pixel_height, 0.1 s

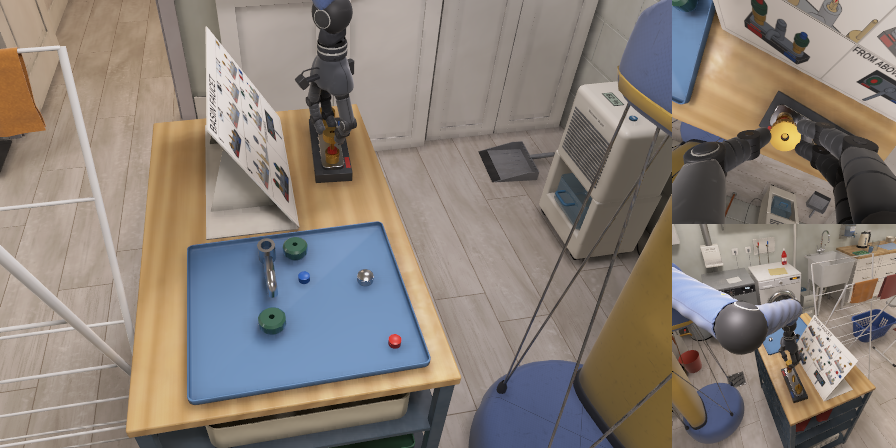R -6 717 1062, 0 100 1, -54 -1 84, 31, tips 0 -28 176, 15 25 178, -15 26 178. Camera 837, 0 69 73, 100 0 0

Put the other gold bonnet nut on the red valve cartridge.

R332135103500500500485t500511497i500490497m500491498
